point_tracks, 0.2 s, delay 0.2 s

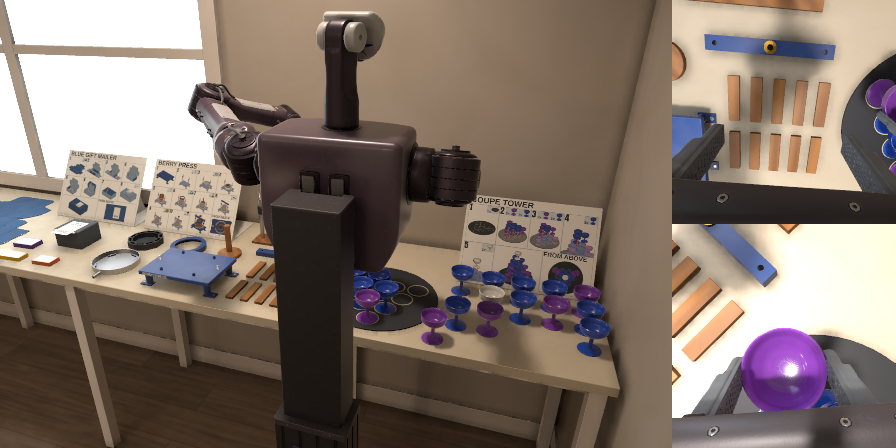R 36 84 1685, -21 69 69, 86 -21 47, 72. L -164 -75 1675, 1 91 41, 94 13 -30, 110. Base. Camera 877, -1 -91 -41
0: (354.2, 223.4, 1.602)
1: (334.1, 251.2, 1.663)
2: (357.2, 244.9, 1.706)
10: (284.4, 166.2, 1.626)
11: (304.0, 202.8, 1.655)
12: (268.5, 198.3, 1.694)
base: (0.000, 0.000, 0.000)

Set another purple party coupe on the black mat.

0: (354.3, 226.6, 1.605)
1: (335.5, 254.1, 1.669)
2: (356.5, 248.1, 1.708)
10: (284.3, 166.2, 1.626)
11: (303.9, 202.9, 1.655)
12: (268.4, 198.4, 1.694)
